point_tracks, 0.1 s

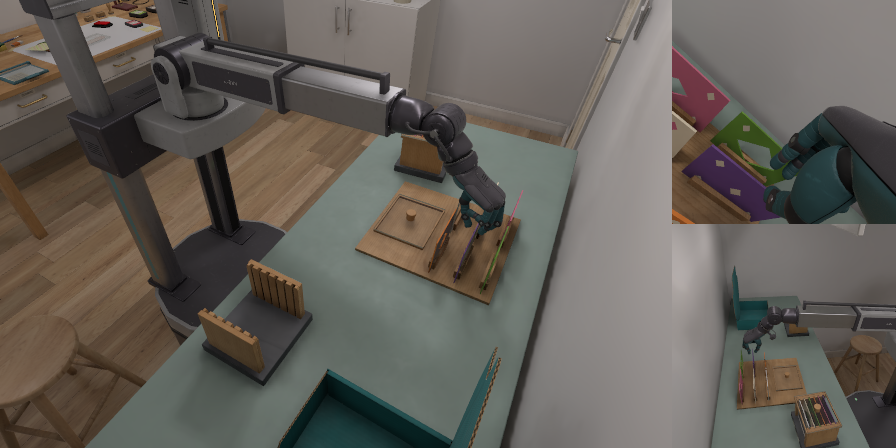R 298 2 879, -6 79 61, 86 34 -37, 16, tips 15 32 122, 24 64 123, 6 63 123, -9 32 78, -18 32 70. Base. Camera 747, 0 -73 -69
0: (491.5, 174.9, 0.806)
1: (467.2, 220.9, 0.886)
2: (483.9, 226.7, 0.872)
3: (0.015, 0.032, 0.122)
4: (0.024, 0.064, 0.123)
5: (0.006, 0.063, 0.123)
6: (-0.009, 0.032, 0.078)
7: (-0.018, 0.032, 0.070)
base: (0.000, 0.000, 0.000)

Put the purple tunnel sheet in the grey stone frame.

0: (491.5, 176.1, 0.809)
1: (467.2, 221.8, 0.889)
2: (483.8, 227.6, 0.875)
4: (0.024, 0.063, 0.123)
5: (0.006, 0.062, 0.123)
6: (-0.009, 0.031, 0.078)
7: (-0.018, 0.032, 0.071)
